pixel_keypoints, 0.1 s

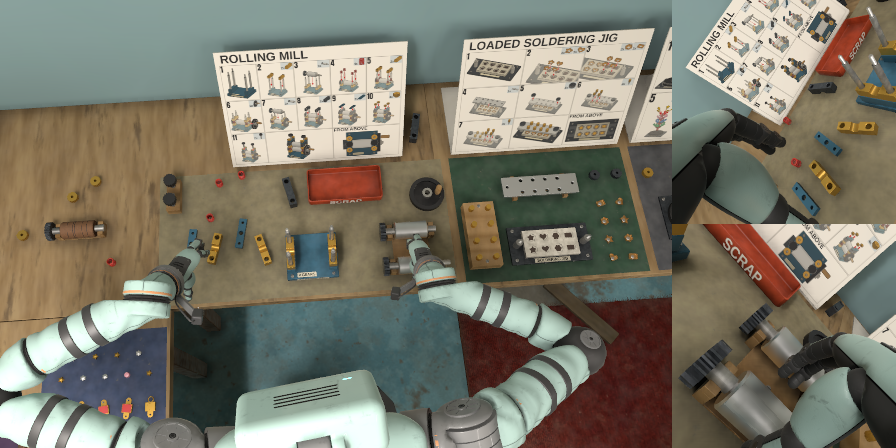R 175 85 1358, 0 33 95, -8 -94 32, 60, tips 13 3 105, 18 75 105, 3 75 105. L -274 97 1181, -1 33 94, -26 91 -32, 81, tips 13 10 103, 17 -86 105, 3 -89 105. Base. Camera 1364, 1 -32 -95

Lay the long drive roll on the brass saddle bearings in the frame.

R582536515577583514573534514t500500499i500500500m500500500 L347547500t500500500i500496498m500500500 B500500500
